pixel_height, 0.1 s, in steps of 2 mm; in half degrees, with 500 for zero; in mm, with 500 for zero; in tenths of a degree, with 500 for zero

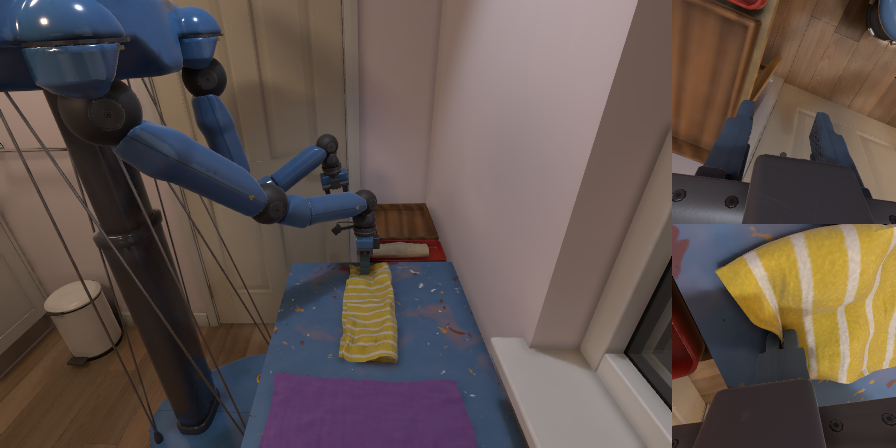R 59 669 901, -1 99 -15, -6 -15 -99, 2. L -15 562 1169, 14 99 2, -98 14 -12, 51. Base. Camera 1504, -2 48 87, 100 5 0

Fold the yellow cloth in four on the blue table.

R364269419500500500501 L338203471 B500500500
